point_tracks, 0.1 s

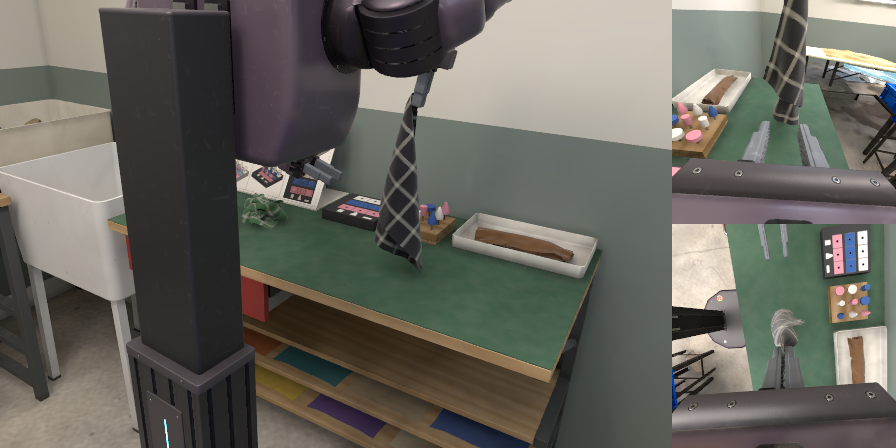R 170 -253 1117, -19 86 48, 56 -30 77, 2. L -10 -112 1296, 81 49 -33, -51 31 -80, 35. Base. Camera 1404, 2 -92 -38
0: (434.5, 39.8, 1.060)
1: (415.6, 100.1, 1.108)
2: (420.4, 98.8, 1.125)
10: (291.2, 153.3, 1.335)
11: (324.7, 178.6, 1.274)
12: (336.7, 173.0, 1.318)
base: (0.000, 0.000, 0.000)

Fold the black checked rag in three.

0: (434.6, 40.0, 1.063)
1: (416.0, 100.3, 1.110)
2: (419.5, 99.0, 1.127)
10: (291.6, 153.4, 1.334)
11: (325.2, 178.8, 1.273)
12: (337.2, 173.1, 1.317)
